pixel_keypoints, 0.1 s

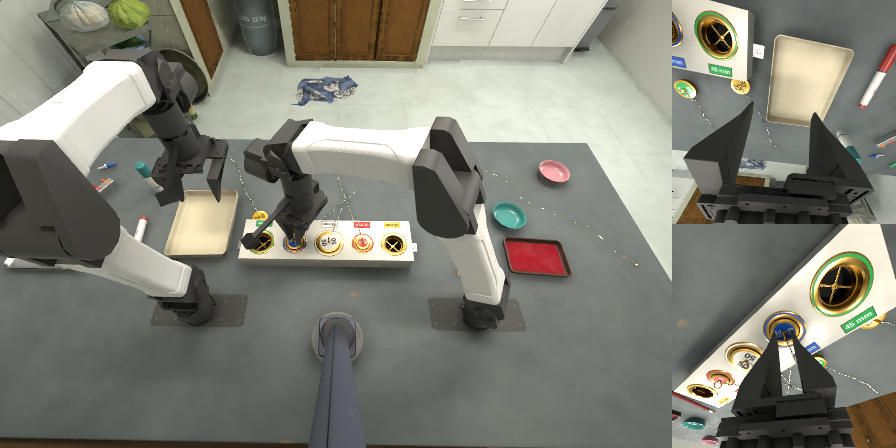R -94 33 642, 1 50 86, -86 -44 26, 20. L -289 -57 600, 0 52 86, -100 -1 1, 75. Camera 629, 0 -51 -86

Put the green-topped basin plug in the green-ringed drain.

R448473484465523486451511486 L335398500343458500385459500
